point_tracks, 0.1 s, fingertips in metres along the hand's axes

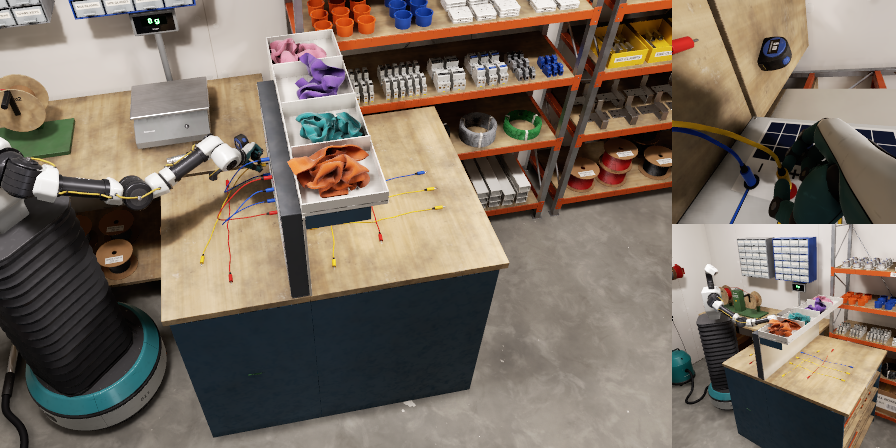R -268 -213 2350, 69 37 62, -21 -71 67, 2, tips 17 34 106, 18 57 108, 6 45 63, -10 43 56, -22 42 51. Base. Camera 1691, -3 -68 -73
0: (235.8, 150.1, 2.276)
1: (262.0, 166.6, 2.343)
2: (261.2, 162.7, 2.357)
3 thumb: (0.017, 0.034, 0.106)
4 index: (0.018, 0.057, 0.108)
5 middle: (0.006, 0.045, 0.063)
6 ring: (-0.010, 0.043, 0.056)
7 little: (-0.022, 0.042, 0.051)
base: (0.000, 0.000, 0.000)

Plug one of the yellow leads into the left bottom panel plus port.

0: (236.4, 150.0, 2.277)
1: (262.5, 166.4, 2.344)
2: (261.8, 162.8, 2.358)
3 thumb: (0.019, 0.046, 0.100)
4 index: (0.021, 0.046, 0.101)
6 ring: (-0.010, 0.043, 0.055)
7 little: (-0.021, 0.042, 0.051)
